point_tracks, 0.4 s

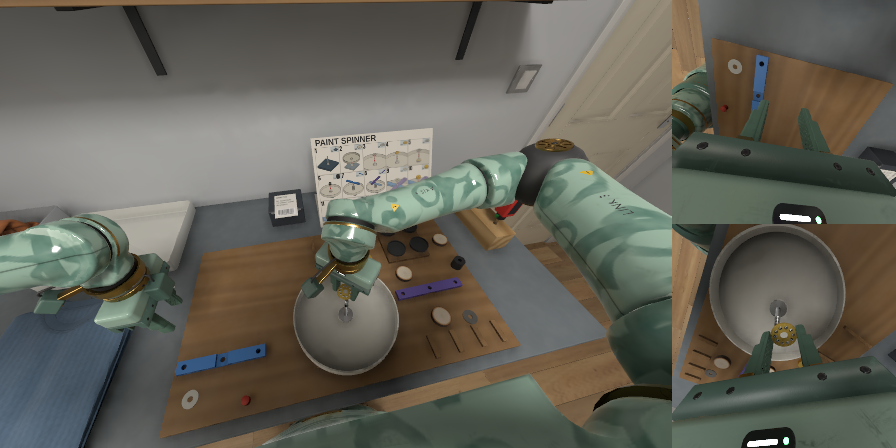R 20 141 482, 0 67 74, -86 -38 34, 33. L -319 172 432, 1 68 73, -20 -72 67, 42. Base. Head -12 47. Camera 603, 0 -68 -73
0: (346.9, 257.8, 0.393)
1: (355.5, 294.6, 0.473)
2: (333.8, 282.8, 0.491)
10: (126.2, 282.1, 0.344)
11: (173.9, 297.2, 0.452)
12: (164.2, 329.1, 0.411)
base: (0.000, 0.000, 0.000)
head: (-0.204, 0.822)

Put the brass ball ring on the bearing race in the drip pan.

0: (347.6, 264.2, 0.388)
1: (353.9, 299.2, 0.470)
2: (336.3, 290.3, 0.483)
10: (126.4, 281.8, 0.344)
11: (174.0, 297.0, 0.453)
12: (164.4, 328.8, 0.411)
